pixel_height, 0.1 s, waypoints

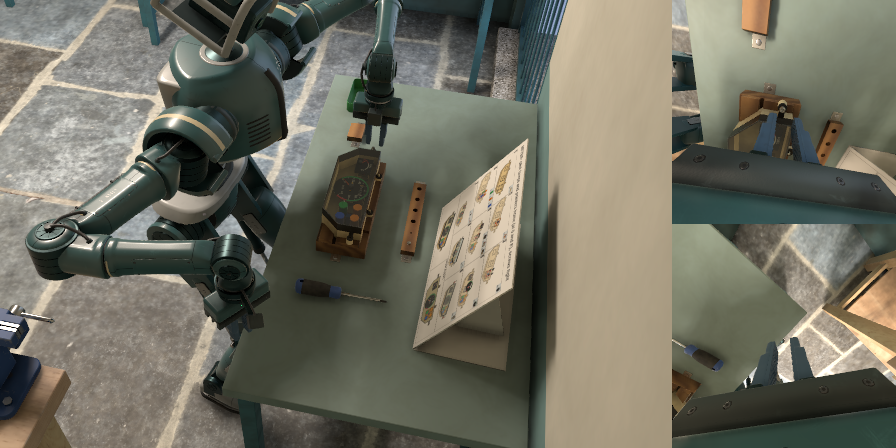R -147 1105 743, 0 100 0, -75 0 -66, 19. L 128 1146 1336, 0 100 -1, 97 -1 -24, 22. Base. Camera 1256, 2 74 68, 100 -3 0

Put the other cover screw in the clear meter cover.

R240328151499502500500 L390165117501553500501 B500500500
